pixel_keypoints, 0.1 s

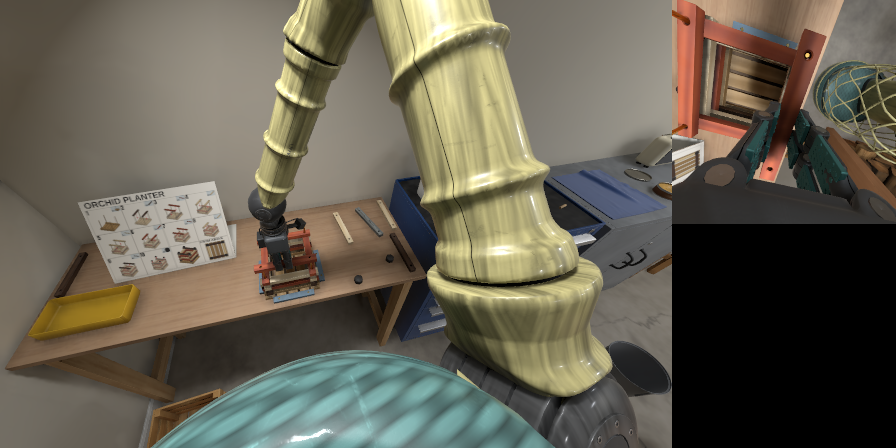R -160 112 734, 0 69 72, 24 70 -67, 21. Base. Head -27 46. Camera 782, 0 -69 -72

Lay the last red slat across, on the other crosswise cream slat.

R442522526448555513448564533 B500500500
